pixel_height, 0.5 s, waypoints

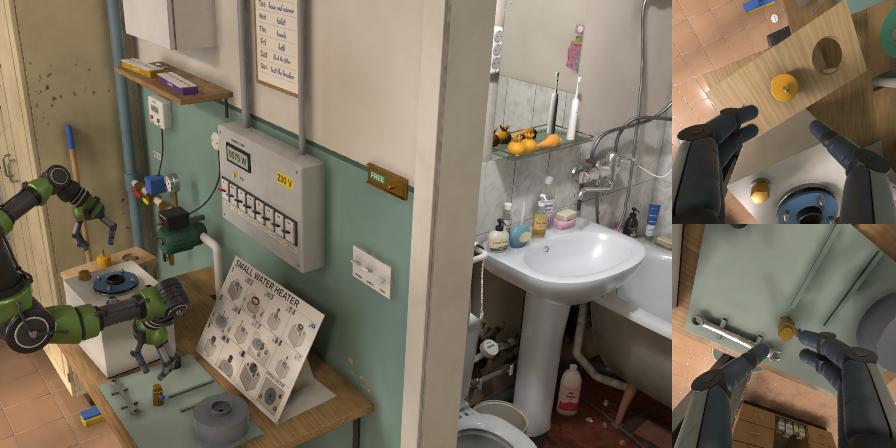R -452 1099 1584, 0 100 0, 93 0 -36, 32, tips 0 -25 146, 12 24 146, -12 24 147. L -713 958 2045, 9 99 12, 98 -10 15, 56, tips 0 37 145, 12 -36 147, -12 -36 146. Base. Camera 1207, 0 40 92, 100 -1 0

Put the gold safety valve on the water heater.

R153369109500500500501t500500500i500500500m500500500 L101243227485471508501t500500500i500500499m500500500 B500500500
